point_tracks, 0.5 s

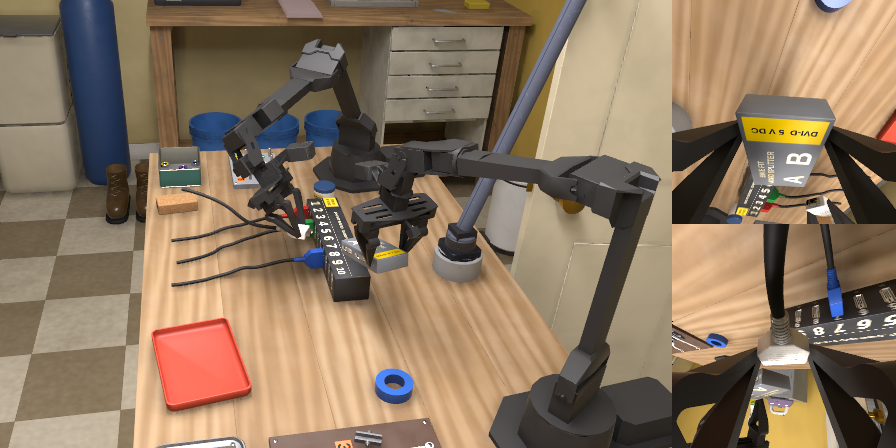R -69 7 1303, 56 81 19, 19 -34 92, 39. L 85 54 1195, -15 80 59, -86 18 -47, 65. Camera 800, 5 -86 -51
0: (262.4, 174.6, 1.281)
1: (295.1, 232.1, 1.276)
2: (302.4, 221.3, 1.330)
10: (398.0, 197.7, 1.124)
11: (363.2, 259.0, 1.175)
12: (403.6, 249.3, 1.215)

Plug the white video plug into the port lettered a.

0: (282.1, 174.1, 1.276)
1: (320.2, 228.2, 1.278)
2: (322.6, 218.8, 1.329)
10: (389.3, 191.5, 1.130)
11: (358.7, 244.0, 1.207)
12: (403.3, 244.0, 1.215)
